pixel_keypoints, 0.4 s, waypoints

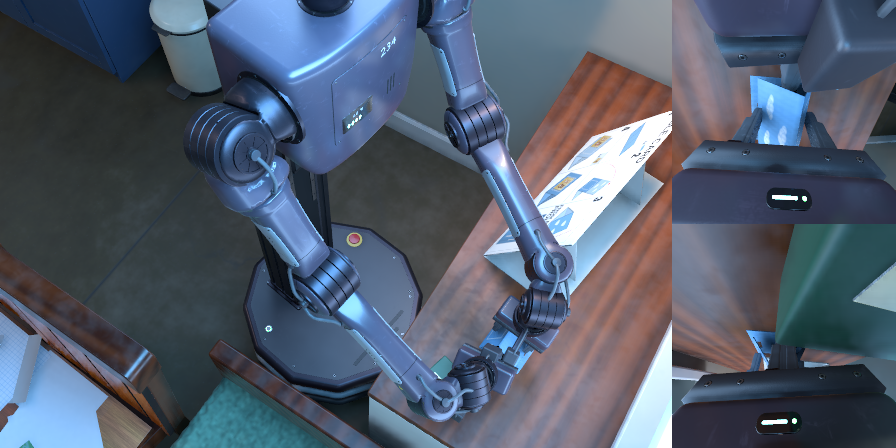R 324 267 1439, 43 -9 90, -85 -38 37, 0. L 357 227 1435, -3 38 92, -79 -58 22, 61. Base. Camera 1425, -4 -46 -88

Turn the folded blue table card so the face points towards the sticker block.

R642719504661699504652692504 L690645504657649503690686504 B500500500
